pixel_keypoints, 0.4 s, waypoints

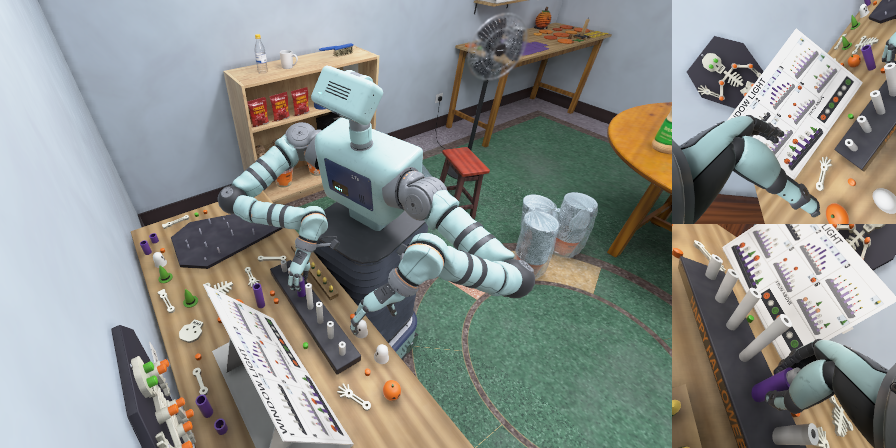R -108 184 1145, 0 78 63, -54 53 -65, 21, tips 12 22 105, 20 55 106, 5 56 105. L 86 215 835, 2 76 65, 93 -26 28, 81, tips 13 10 103, 18 -89 104, 3 -90 105. Base. Camera 957, -2 -76 -65

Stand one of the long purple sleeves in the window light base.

R462545499469580501459595496t500498500i500502500m500502500 L540589500557630500517652500 B500500500
